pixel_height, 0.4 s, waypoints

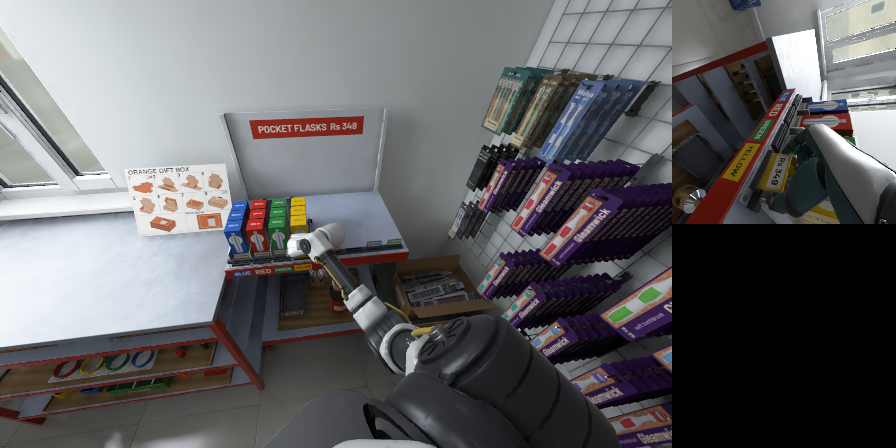R -132 630 571, -7 80 59, -99 2 -14, 36, tips 15 11 124, 15 80 126, 6 44 66, -10 42 59, -21 41 54. Base. Head -40 40. Camera 674, 0 65 76, 100 0 0

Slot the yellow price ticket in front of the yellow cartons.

R300252040498501502485t500506499i501494500m500500500r500500500l501500500 B500499500 E501500
